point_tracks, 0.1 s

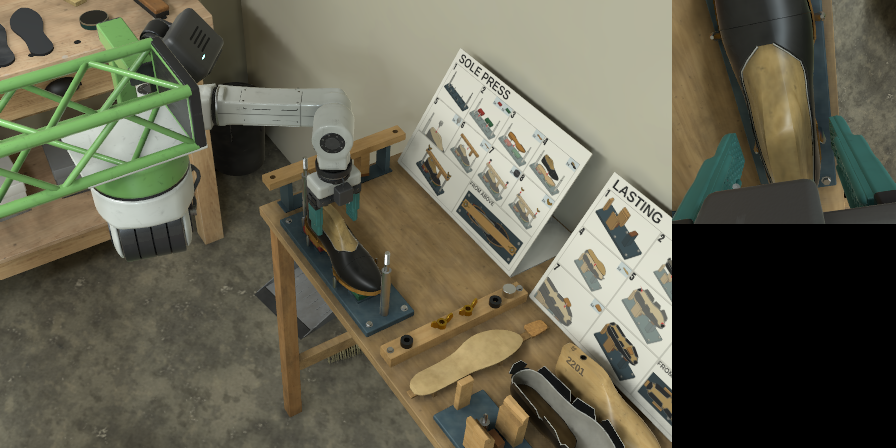R -3 -9 1716, 1 71 70, -86 36 -36, 70. Base. Camera 1302, 0 -72 -70
0: (332.9, 173.2, 1.632)
1: (352.8, 210.5, 1.733)
2: (313.9, 226.8, 1.700)
base: (0.000, 0.000, 0.000)

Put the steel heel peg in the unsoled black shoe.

0: (337.7, 163.8, 1.611)
1: (351.6, 204.0, 1.707)
2: (324.3, 216.4, 1.683)
